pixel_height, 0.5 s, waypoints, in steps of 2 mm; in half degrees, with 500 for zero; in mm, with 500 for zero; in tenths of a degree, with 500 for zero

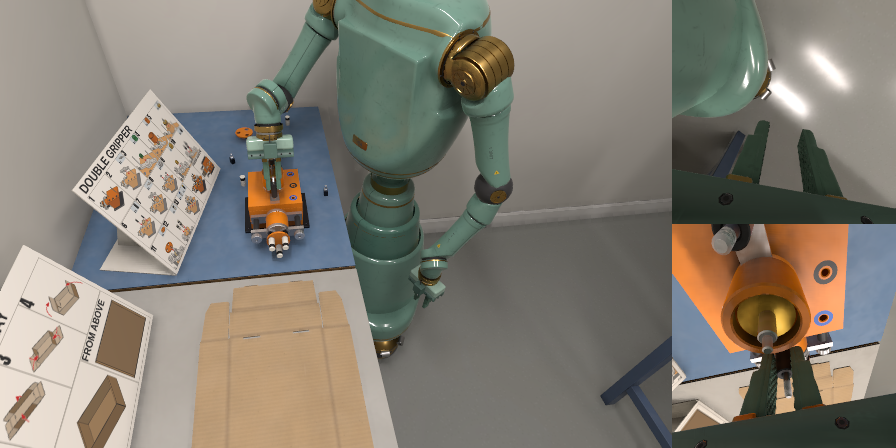R -136 697 821, 5 92 -38, 99 0 14, 15. L 322 1155 790, 0 100 0, 61 0 -80, 30. Base. Camera 1638, 2 71 70, 100 -3 0

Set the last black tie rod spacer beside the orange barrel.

R273185468500500500485 L420299241
